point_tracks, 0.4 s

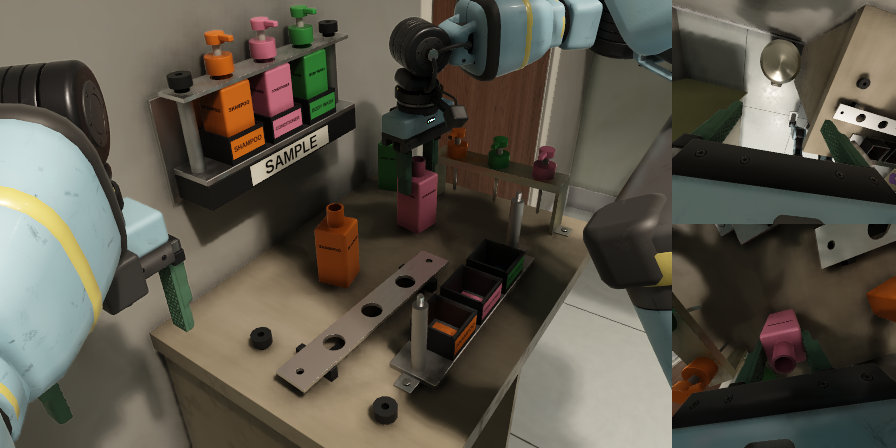R 128 -70 882, 6 84 53, -73 40 -55, 47. L -176 110 462, 6 84 54, 61 -46 65, 110. Base. Camera 1309, -6 -84 -54
0: (417.5, 106.7, 0.818)
1: (429.4, 171.7, 0.901)
2: (401.8, 186.6, 0.864)
10: (79.3, 235.7, 0.398)
11: (184.4, 311.8, 0.504)
12: (49.4, 408.2, 0.420)
base: (0.000, 0.000, 0.000)

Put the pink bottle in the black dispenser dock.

0: (432.0, 97.6, 0.756)
1: (441.7, 168.5, 0.838)
2: (415.8, 184.1, 0.802)
10: (79.3, 235.7, 0.397)
11: (184.5, 311.9, 0.504)
12: (49.4, 408.3, 0.419)
